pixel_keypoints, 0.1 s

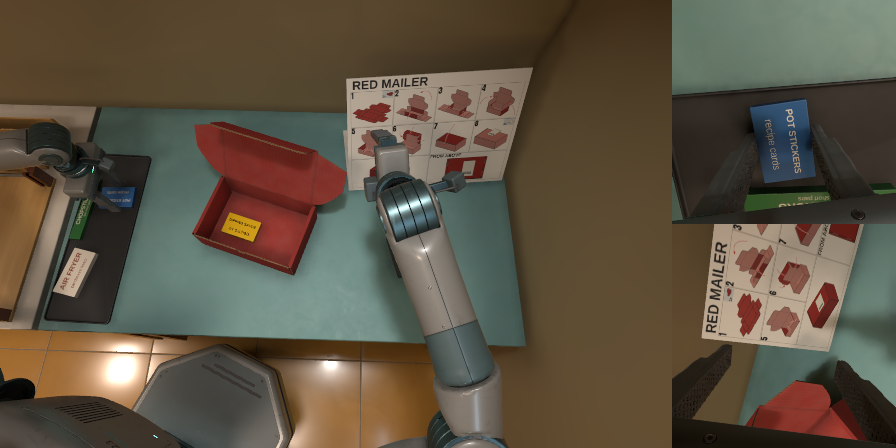R 86 -112 752, -4 -37 93, 12 92 37, 115. L -582 -73 1030, 0 35 94, 1 94 -35, 58. Base. Camera 1759, 0 -35 -94

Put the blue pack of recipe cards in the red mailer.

R553438500 L246415458272467464279430462 B500500500
